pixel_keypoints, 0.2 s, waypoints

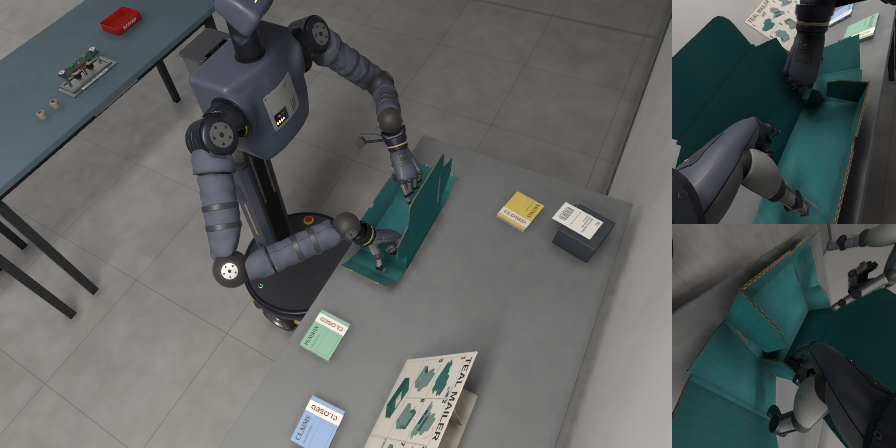R 160 108 1378, 41 83 39, 62 -56 55, 41, tips 15 9 117, 15 85 118, 6 44 75, -10 40 66, -21 39 60. L 203 -98 1450, 15 61 78, -32 -71 62, 72, tips 15 12 123, 15 -106 124, 6 -44 75, -10 -40 67, -21 -39 59. Base. Camera 1255, -10 -57 -82

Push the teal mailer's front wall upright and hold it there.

R540509509547571506560550511t500499501m500502506r500500500l501500500 L564406505558436502574460508t500500500i500501500m500500500r500500500l500500500 B500500500
